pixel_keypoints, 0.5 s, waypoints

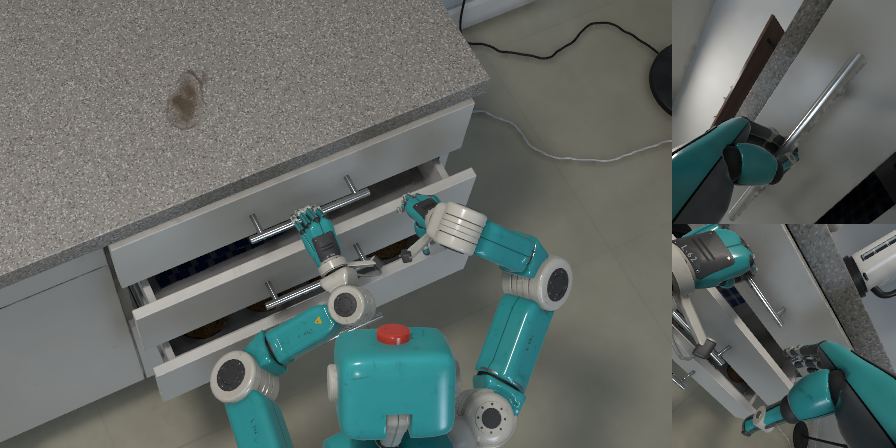R 117 8 1676, -5 44 90, -44 -82 37, 63, tips 10 -8 81, 14 69 82, 3 70 83, -8 70 80, -19 69 68. L -40 -15 1716, -41 -49 77, 17 79 59, 0, tips 10 -30 80, 13 -35 82, 2 -33 81, -8 -38 80, -18 -42 72. Camera 2328, 6 -43 -90

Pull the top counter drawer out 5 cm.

R586451500 L508547497477495497474480497t500501500i500500500m500499501r500500500l499500501
